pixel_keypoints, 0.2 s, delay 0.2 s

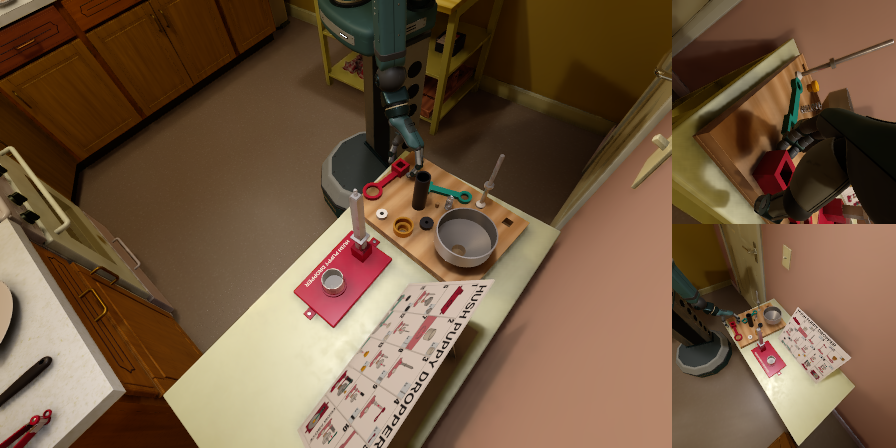R 187 -167 946, -20 73 66, 67 59 -45, 57, tips 15 11 124, 24 83 125, 7 83 126. Base. Camera 788, -11 -52 -85

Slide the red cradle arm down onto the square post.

R579354500556403496572420504t500508500i500491500m500490500 B500500500
